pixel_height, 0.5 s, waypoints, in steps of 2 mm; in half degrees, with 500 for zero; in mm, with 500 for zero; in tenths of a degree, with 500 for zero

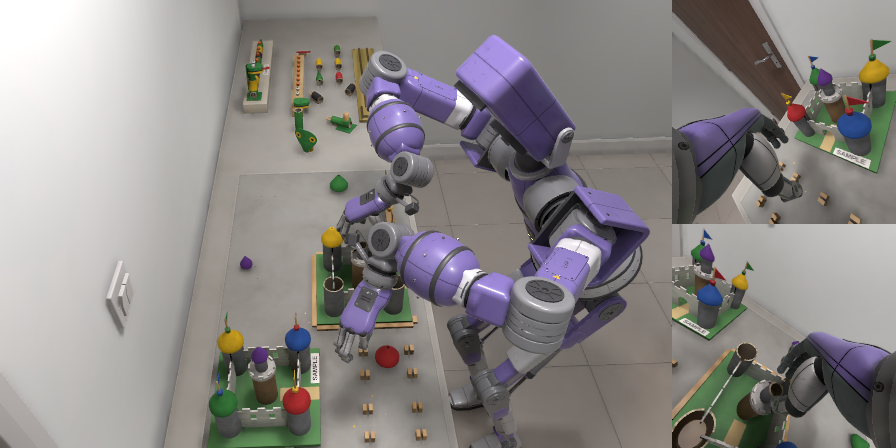R 45 953 936, 1 100 1, -100 1 3, 35, tips 15 22 124, 24 72 125, 6 72 125, -10 40 64. L 25 957 662, 0 100 0, 52 0 85, 63, tips 15 -8 125, 24 -86 126, 6 -86 125, -10 -40 66. Base. Camera 1976, -1 69 72, 100 2 0

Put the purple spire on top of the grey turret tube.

R301238496500500500506t500497500i500503500m500504500r500500501 L355338510t500500500i500500500m500501500r500500500 B500500500
